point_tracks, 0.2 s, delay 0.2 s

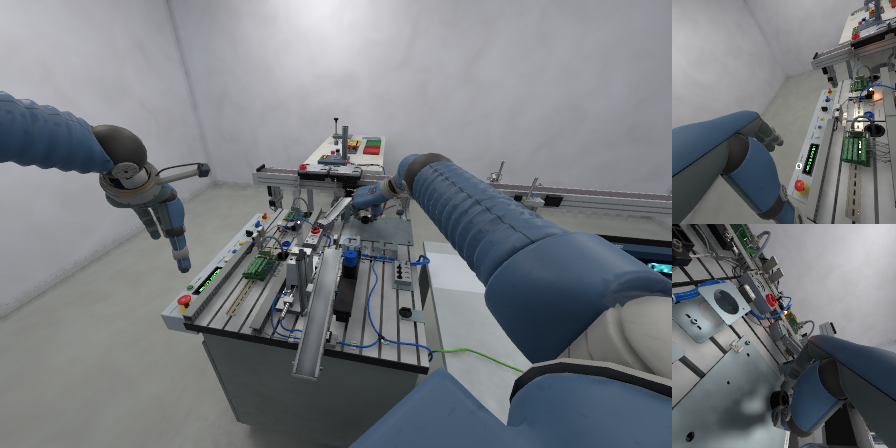R 140 -31 1210, 7 50 86, -97 -17 18, 18, tips 26 44 198, 28 104 200, 11 71 102, -19 69 90. L -412 54 659, 0 86 51, 56 43 -71, 154, tips 26 17 196, 37 -167 198, 7 -168 200, -22 -169 194. Camera 632, 0 -86 -52
0: (364.9, 202.2, 1.106)
1: (368.0, 217.1, 1.206)
2: (360.2, 215.9, 1.213)
3: (0.026, 0.044, 0.198)
4: (0.028, 0.104, 0.200)
5: (0.011, 0.071, 0.102)
6: (-0.019, 0.069, 0.090)
10: (161.7, 202.4, 0.597)
11: (182.2, 261.3, 0.597)
12: (174.3, 228.9, 0.720)
13: (0.026, 0.017, 0.196)
14: (0.037, -0.167, 0.198)
15: (0.007, -0.168, 0.200)
16: (-0.022, -0.169, 0.194)

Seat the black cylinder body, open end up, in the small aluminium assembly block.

0: (366.1, 186.2, 1.063)
1: (366.7, 202.6, 1.166)
2: (361.9, 202.0, 1.169)
3: (0.027, 0.056, 0.195)
4: (0.030, 0.093, 0.197)
10: (161.6, 202.5, 0.597)
11: (182.1, 261.4, 0.597)
12: (174.2, 228.9, 0.720)
